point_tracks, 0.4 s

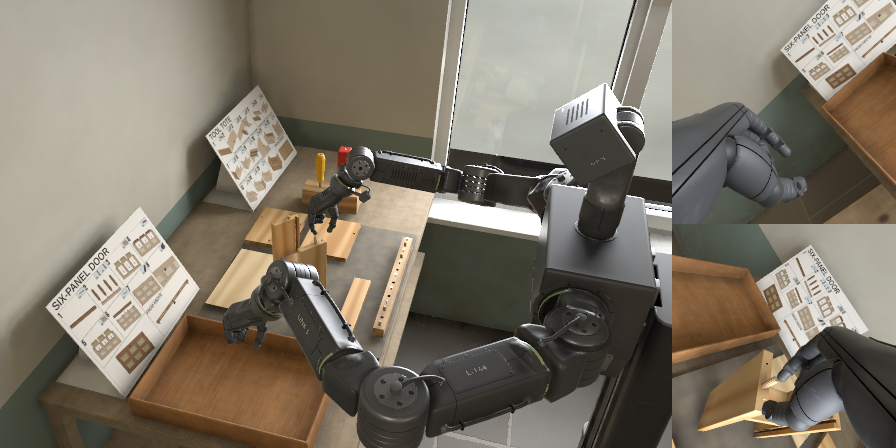R -35 15 1706, -1 81 59, -97 13 -19, 13, tips 12 21 104, 12 57 106, 5 37 62, -9 34 56, -18 33 51. L -164 214 1241, -1 82 58, 96 17 -23, 14, tips 13 -21 104, 13 -58 106, 5 -36 63, -9 -34 56, -18 -33 50. Base. Camera 2134, 2 -81 -58
0: (321.2, 189.2, 1.636)
1: (327.7, 228.1, 1.710)
2: (314.8, 229.8, 1.703)
3: (0.012, 0.021, 0.104)
4: (0.012, 0.057, 0.106)
5: (0.005, 0.037, 0.062)
6: (-0.009, 0.034, 0.056)
7: (-0.018, 0.033, 0.051)
10: (241.3, 290.1, 1.172)
11: (254.4, 341.5, 1.237)
12: (237.2, 337.6, 1.245)
13: (0.013, -0.021, 0.104)
14: (0.013, -0.058, 0.106)
15: (0.005, -0.036, 0.063)
16: (-0.009, -0.034, 0.056)
17: (-0.018, -0.033, 0.050)
base: (0.000, 0.000, 0.000)

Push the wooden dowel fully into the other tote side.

0: (321.4, 192.2, 1.640)
1: (327.9, 230.9, 1.714)
2: (315.0, 232.6, 1.708)
4: (0.012, 0.058, 0.105)
6: (-0.009, 0.033, 0.055)
10: (241.2, 290.1, 1.171)
11: (254.2, 341.6, 1.237)
12: (237.3, 337.7, 1.245)
16: (-0.009, -0.034, 0.055)
